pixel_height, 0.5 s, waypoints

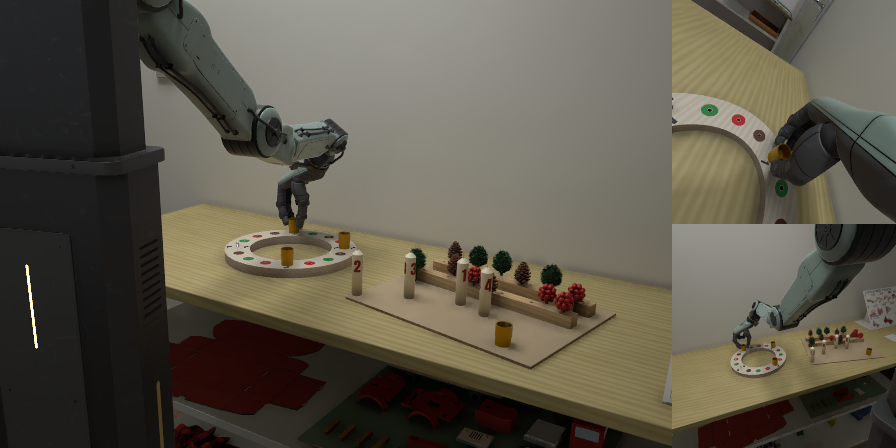R -105 449 1681, -1 100 0, -61 -1 79, 25, tips 20 33 148, 31 76 150, 8 77 149, -13 49 80. Base. Camera 506, 0 26 96, 100 -1 0

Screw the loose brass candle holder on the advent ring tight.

R293219056500549499480t502522494i499490497m499488497r500500495 B500500500
